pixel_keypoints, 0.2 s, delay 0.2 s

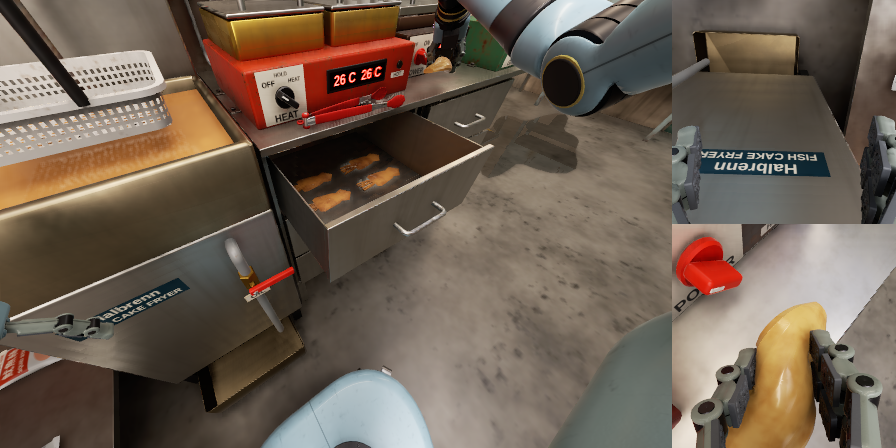R 289 -432 607, 30 9 95, 95 7 -31, 38. L -383 185 304, 0 66 75, -83 41 -37, 104. Camera 445, 0 -66 -75

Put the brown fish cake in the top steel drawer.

R607167335585255365608251368 L120663500
